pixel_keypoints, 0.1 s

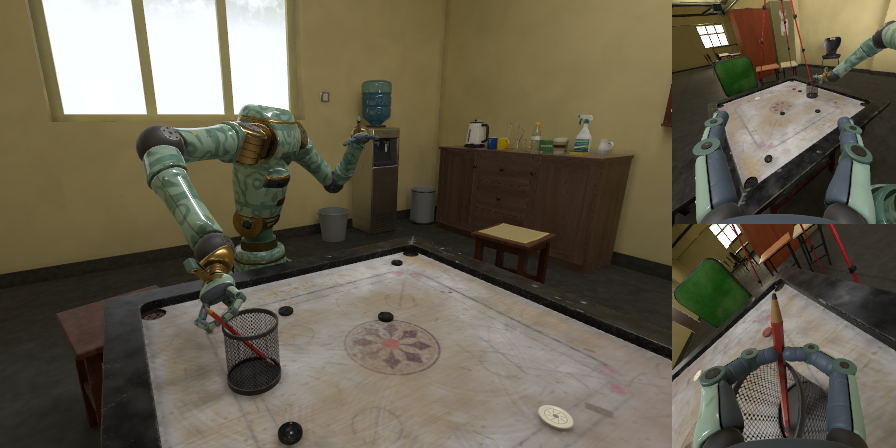R -160 140 512, 30 53 -79, -86 51 2, 2, tips 0 -9 84, 0 4 84. L 76 -252 1130, -5 33 -94, -98 17 11, 83, tips 0 50 96, 0 -49 97. Camera 1043, -1 -96 -27

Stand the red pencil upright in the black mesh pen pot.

R380566499390644500379654500t500516487i500480478 L523369499507380499541370499
